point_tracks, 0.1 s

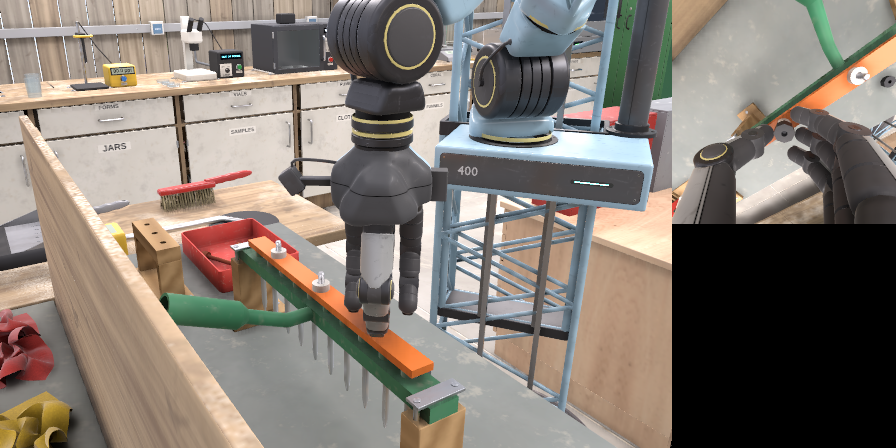R 47 85 649, 1 93 36, 14 -36 92, 28, tips 0 -26 176, 30 17 177, 0 25 179, -30 17 176. Camera 495, -1 -93 -36
0: (380.1, 196.6, 0.606)
1: (376.7, 312.9, 0.627)
2: (380.1, 291.6, 0.671)
3: (0.000, -0.026, 0.176)
4: (0.030, 0.017, 0.177)
5: (0.000, 0.025, 0.179)
6: (-0.030, 0.017, 0.176)

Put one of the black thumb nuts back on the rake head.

0: (379.3, 196.8, 0.605)
1: (388.0, 315.8, 0.621)
2: (367.9, 289.4, 0.677)
3: (0.000, -0.035, 0.175)
4: (0.030, 0.029, 0.178)
5: (0.000, 0.031, 0.179)
6: (-0.030, 0.028, 0.177)
